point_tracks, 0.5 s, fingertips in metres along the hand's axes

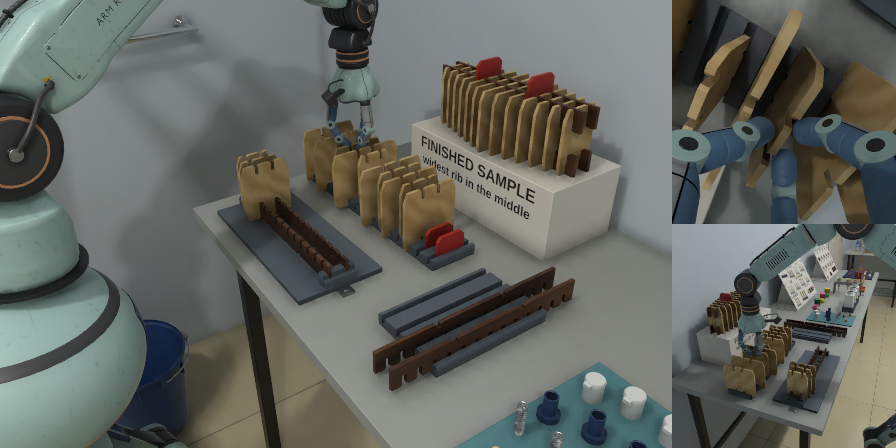R 39 -160 1157, 6 86 51, -51 -42 76, 16, tips 0 -16 147, 14 8 146, -14 8 147. Base. Camera 579, -5 -86 -52
0: (352.4, 79.7, 1.096)
1: (359.9, 143.3, 1.144)
2: (350.0, 137.5, 1.171)
3 thumb: (0.000, -0.016, 0.147)
4 index: (0.014, 0.008, 0.146)
5 middle: (-0.014, 0.008, 0.147)
base: (0.000, 0.000, 0.000)

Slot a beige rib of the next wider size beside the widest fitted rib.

0: (352.4, 79.5, 1.096)
1: (358.5, 142.4, 1.147)
2: (351.3, 138.1, 1.167)
3 thumb: (0.000, -0.013, 0.146)
4 index: (0.007, 0.004, 0.147)
5 middle: (-0.010, 0.006, 0.146)
